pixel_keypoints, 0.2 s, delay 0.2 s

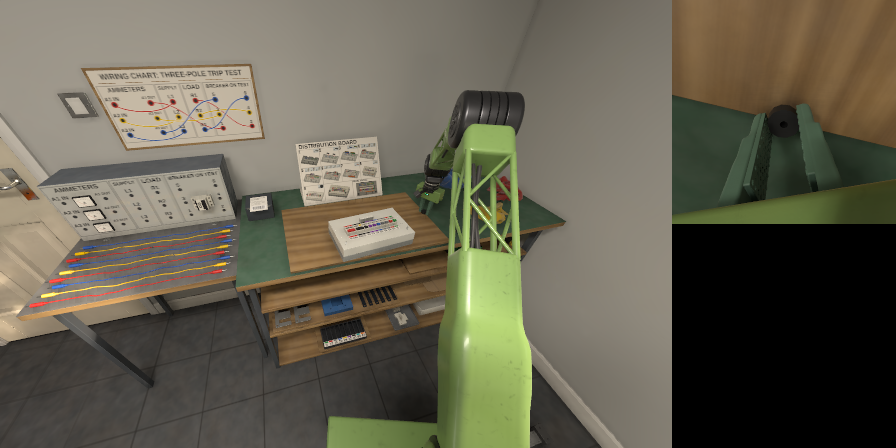R 418 -53 1158, 0 78 62, -71 -44 56, 25. Base. Head 3 38. Camera 694, 0 -78 -62

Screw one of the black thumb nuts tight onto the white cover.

R592447495590482499583478492 B500500500
